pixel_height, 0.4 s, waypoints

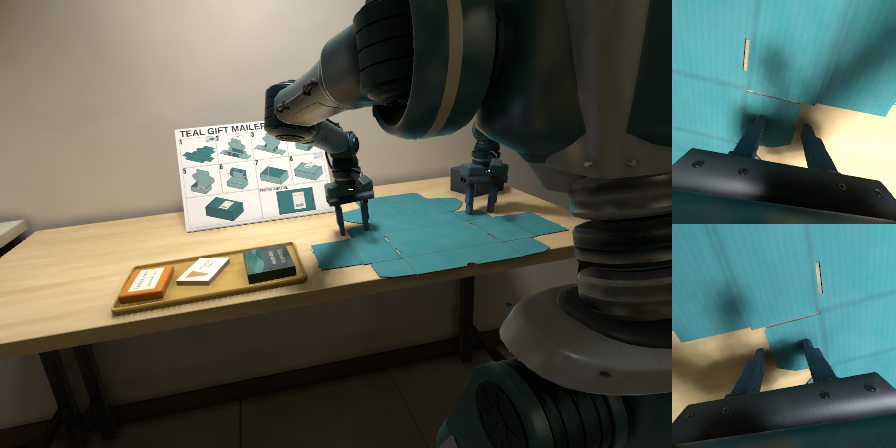R 352 366 1078, -8 100 -2, -98 -8 -20, 50. L 17 366 1005, 6 100 1, -98 6 -20, 50. Base. Camera 380, -3 33 94, 100 8 0

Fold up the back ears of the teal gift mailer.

R475208016500500501501 L357226015500500499501
